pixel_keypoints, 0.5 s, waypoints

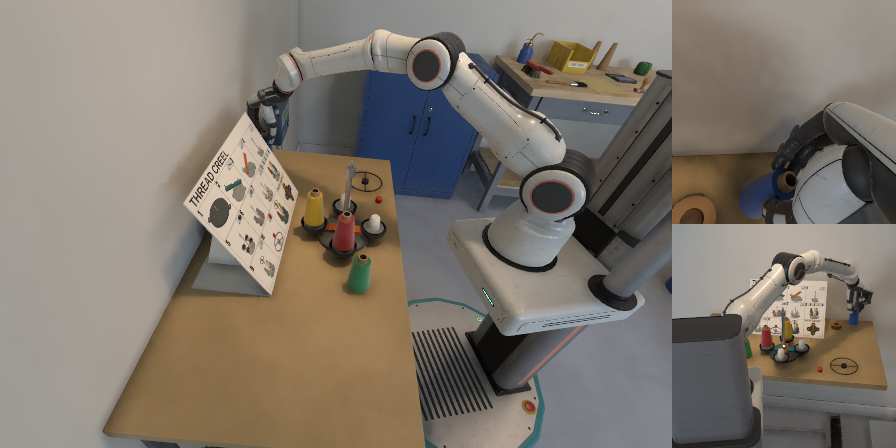R -249 -304 1144, -8 74 67, -75 -48 45, 35, tips 22 37 177, 33 93 178, 8 92 178, -14 58 85, -30 57 77. Base. Camera 666, 8 -74 -66

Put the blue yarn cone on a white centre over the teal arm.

R443310410449370417443362417t501518496i499493498m500490496r499503494l499502495 B500500500
